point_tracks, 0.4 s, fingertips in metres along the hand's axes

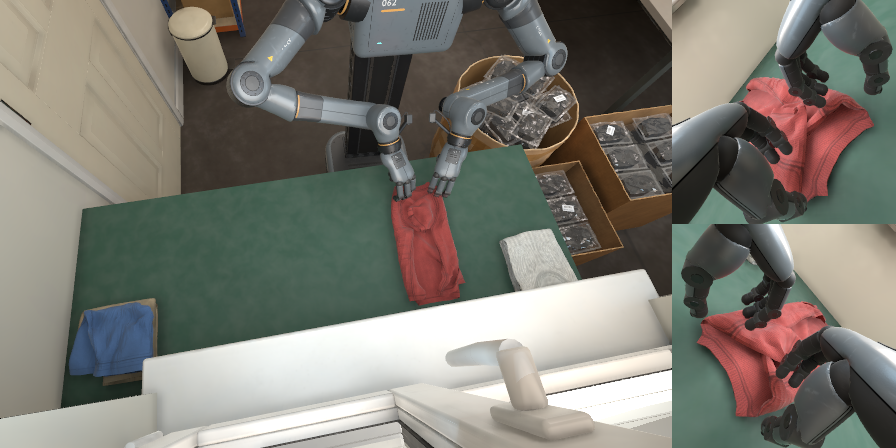R 190 -118 1044, -2 43 90, 51 78 -36, 44, tips 17 17 123, 26 77 124, 6 77 124, -15 78 121. L 305 -127 1049, 0 44 90, 32 -85 41, 44, tips 17 -17 124, 26 -77 125, 6 -77 125, -15 -77 121. Base. Camera 974, 1 -38 -93
0: (405.4, 160.8, 0.936)
1: (391.3, 176.4, 1.056)
2: (403.5, 192.1, 1.033)
3 thumb: (0.017, 0.017, 0.123)
4 index: (0.026, 0.077, 0.124)
5 middle: (0.006, 0.077, 0.124)
6 ring: (-0.015, 0.078, 0.121)
10: (446.2, 157.6, 0.941)
11: (436.8, 173.1, 1.062)
12: (432.7, 189.9, 1.036)
13 thumb: (0.017, -0.017, 0.124)
14 index: (0.026, -0.077, 0.125)
15 middle: (0.006, -0.077, 0.125)
16 ring: (-0.015, -0.077, 0.121)
base: (0.000, 0.000, 0.000)

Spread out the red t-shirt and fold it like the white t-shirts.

0: (404.6, 163.4, 0.949)
1: (390.7, 178.5, 1.069)
2: (402.9, 194.0, 1.046)
3 thumb: (0.017, 0.016, 0.123)
4 index: (0.027, 0.077, 0.124)
5 middle: (0.006, 0.078, 0.124)
6 ring: (-0.016, 0.078, 0.121)
10: (444.4, 160.1, 0.955)
11: (435.3, 175.2, 1.077)
12: (431.2, 191.8, 1.050)
